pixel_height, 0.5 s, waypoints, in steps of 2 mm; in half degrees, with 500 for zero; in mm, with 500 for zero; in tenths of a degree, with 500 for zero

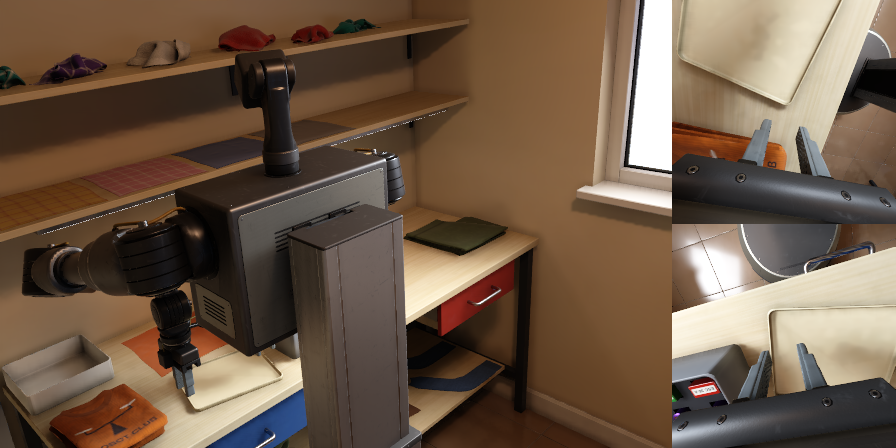R -247 884 1421, 0 100 0, -75 0 -67, 34. L -419 884 1268, 0 100 0, 67 0 -74, 34. Base. Camera 1746, -3 36 93, 100 7 0

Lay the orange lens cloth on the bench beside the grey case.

R254343430500432495500 L169371430500499500500
